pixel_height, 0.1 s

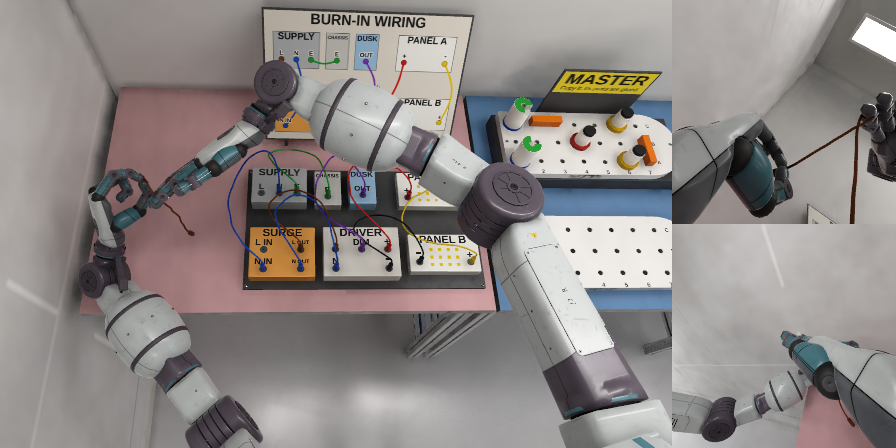R -143 867 413, 8 62 -78, -99 -3 -12, 35, tips 72 128 91, 38 177 120, 4 190 125. L -339 971 540, 70 -22 68, 57 74 -35, 0, tips 25 -49 134, 27 -67 137, 9 -55 80. Base. Camera 1201, 7 91 41, 100 -7 0

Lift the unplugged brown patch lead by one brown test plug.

R224211335500498501499t500500500i500500500m507498503 L143176228500500500500t502484491i504516490m500500500 B500500500
